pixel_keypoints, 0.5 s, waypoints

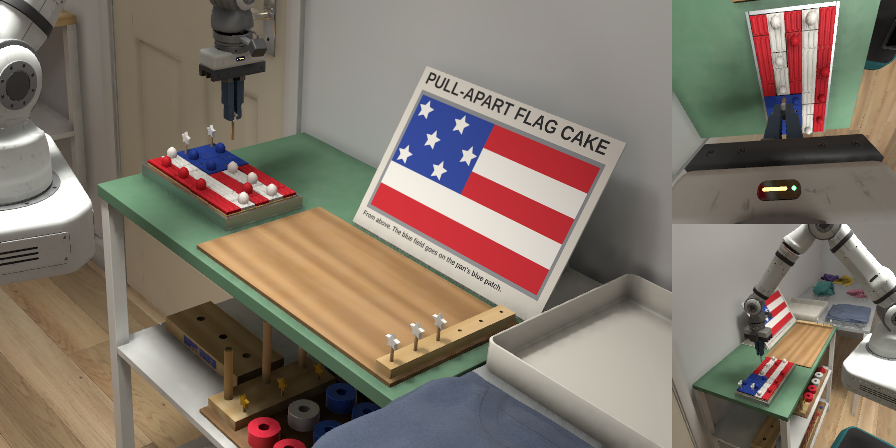R -187 -202 1832, -5 90 44, -77 25 -58, 6. Base. Camera 803, 5 -89 -45

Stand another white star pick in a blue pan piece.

R371245544376335542367338544 B500500500
